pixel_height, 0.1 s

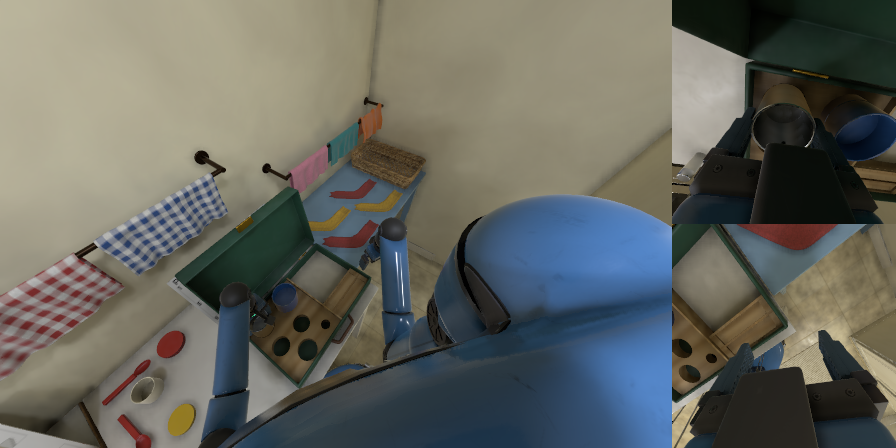R 141 721 418, -8 99 15, 87 0 49, 94. L -273 822 233, 0 100 0, 58 0 81, 78. Base. Head -29 51. Camera 925, 0 78 63, 100 0 0

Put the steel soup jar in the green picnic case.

R373259204 L257320099500500500494
